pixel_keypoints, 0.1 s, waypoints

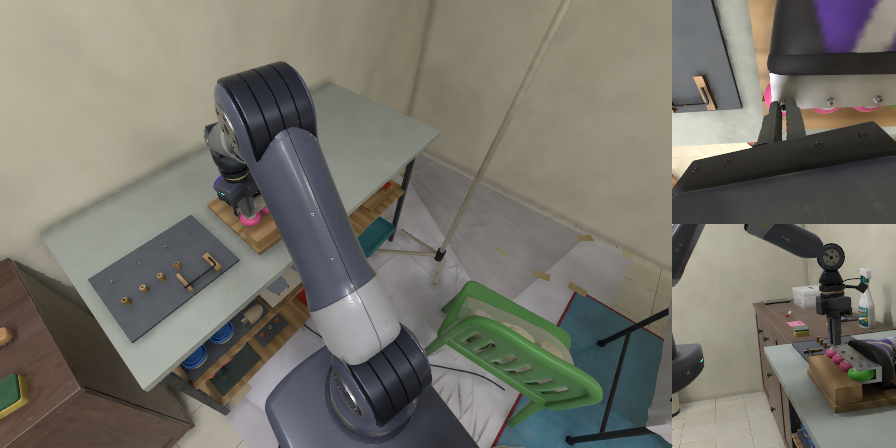R -237 -42 822, -1 63 78, 48 -68 55, 9. Base. Camera 720, 1 -63 -78

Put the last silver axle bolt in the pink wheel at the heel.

R401428505409481508414473502 B500500500
